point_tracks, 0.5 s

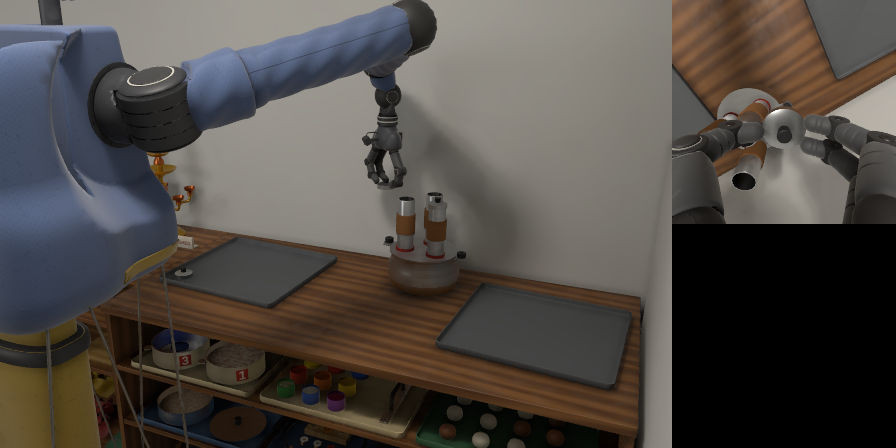R 150 -119 1947, 1 94 33, -48 -28 83, 44, tips 0 -35 160, 15 32 160, -15 31 160. Base. Camera 823, -1 -95 -32
0: (386.1, 143.7, 1.908)
1: (391.2, 185.7, 1.921)
2: (379.5, 180.7, 1.974)
3: (0.000, -0.035, 0.160)
4: (0.015, 0.032, 0.160)
5: (-0.015, 0.031, 0.160)
base: (0.000, 0.000, 0.000)

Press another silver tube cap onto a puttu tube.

0: (431.5, 135.2, 1.909)
1: (435.3, 176.7, 1.929)
2: (425.2, 173.1, 1.969)
3: (0.000, -0.020, 0.153)
4: (0.015, 0.018, 0.154)
5: (-0.015, 0.018, 0.155)
